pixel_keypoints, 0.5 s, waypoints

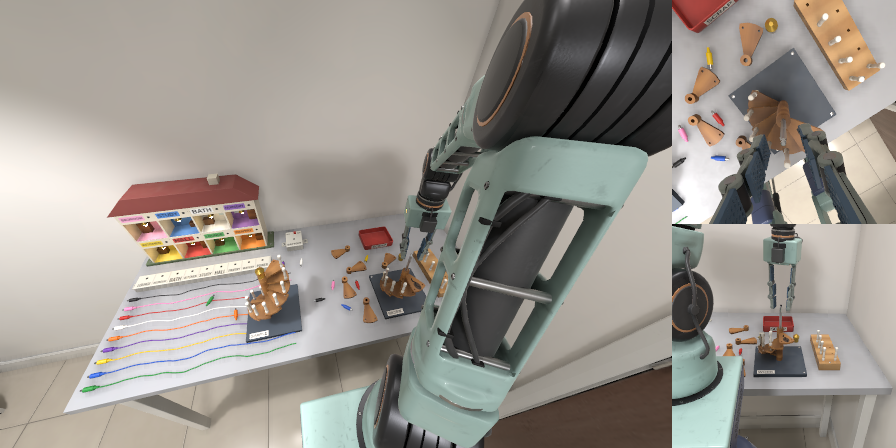R 228 84 666, 0 75 66, 99 9 -10, 36. Base. Camera 729, 0 -74 -67

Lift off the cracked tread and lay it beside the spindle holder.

R578525584560563574579566575 B500500500
